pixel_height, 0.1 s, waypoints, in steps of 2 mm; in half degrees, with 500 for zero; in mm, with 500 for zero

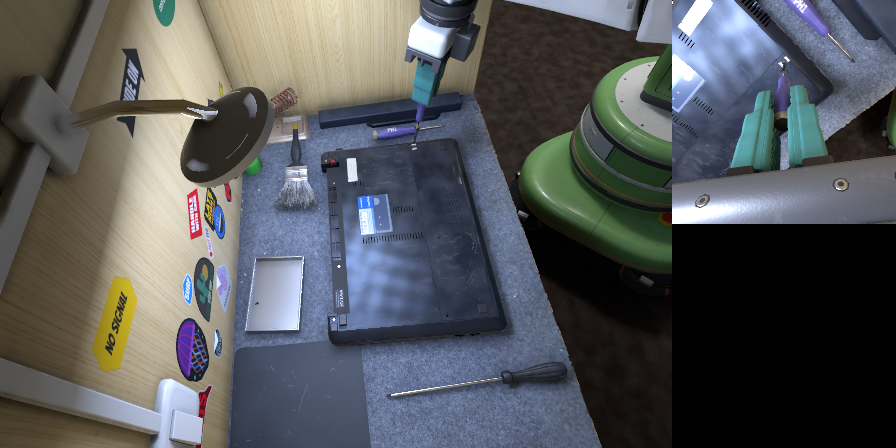R 85 450 509, -12 99 1, 53 5 85, 13. Camera 1353, -9 84 53, 99 11 0

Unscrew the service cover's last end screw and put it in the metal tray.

R425094449508438499491
